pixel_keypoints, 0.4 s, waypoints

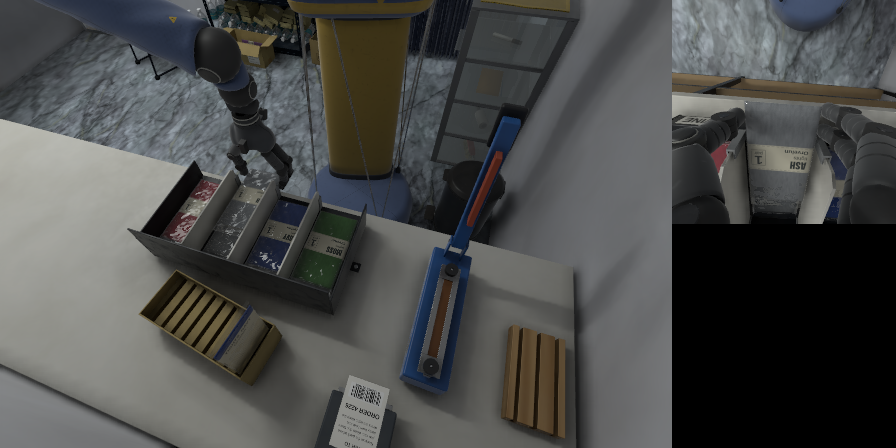R -195 -134 921, 3 56 83, 95 25 -20, 95, tips 0 -62 177, 15 56 178, -15 56 178. Base. Camera 756, -5 -54 -84

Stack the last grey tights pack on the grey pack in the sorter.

R417379503410422502444434506t500506500i500496500m500496500 B500500500
